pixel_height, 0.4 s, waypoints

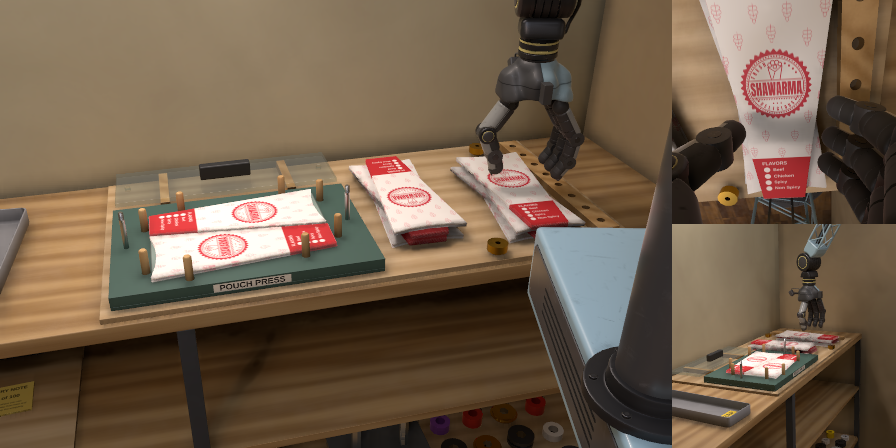R 310 492 1091, 0 100 0, 100 0 8, 71, tips 0 -48 176, 30 46 178, 0 46 178, -30 46 178. Camera 582, -1 49 87, 100 1 0

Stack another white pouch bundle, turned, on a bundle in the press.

R519178058500500500499t500500500i500501500m500500500r500501500
